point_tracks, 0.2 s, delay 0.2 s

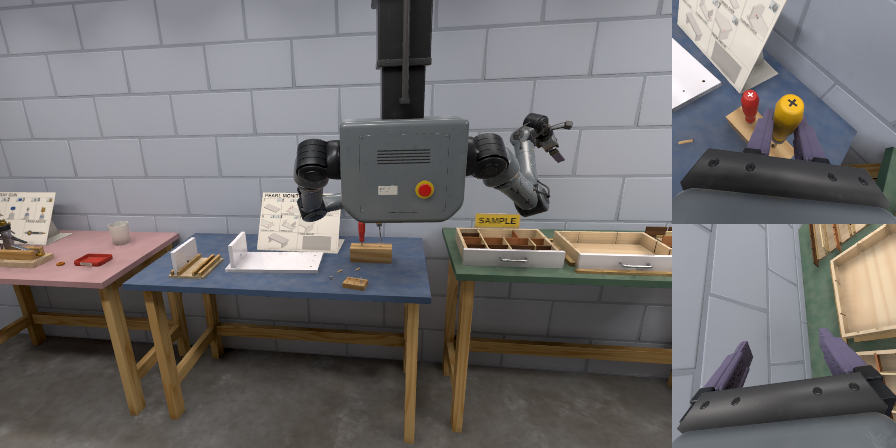R 902 -305 1591, 72 36 60, 0 86 -51, 94. L 188 -43 1733, -30 31 90, 88 -28 39, 30. Base. Camera 748, -4 -95 -32
0: (543.8, 134.1, 1.519)
1: (551.3, 138.2, 1.620)
2: (559.6, 159.3, 1.562)
10: (388.6, 203.8, 1.625)
11: (382.0, 211.9, 1.743)
12: (372.5, 215.0, 1.723)
base: (0.000, 0.000, 0.000)

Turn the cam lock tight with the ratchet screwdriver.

0: (521.0, 123.2, 1.558)
1: (524.5, 126.7, 1.671)
2: (533.5, 147.7, 1.618)
10: (372.8, 198.1, 1.588)
11: (368.9, 212.2, 1.695)
12: (366.0, 214.9, 1.686)
